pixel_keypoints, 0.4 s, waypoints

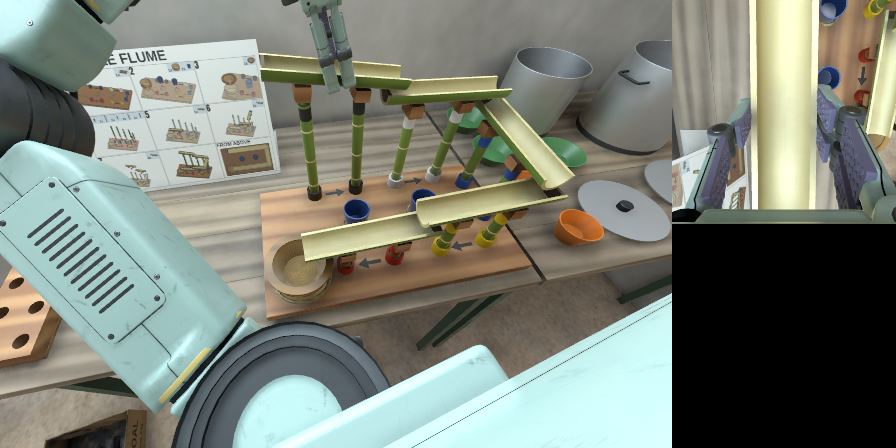R -1 -244 427, 23 53 82, 20 80 -57, 52. Base. Head -22 54. Camera 509, 0 -59 -81

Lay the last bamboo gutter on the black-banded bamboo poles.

R474123486494246484502275494 B500500500
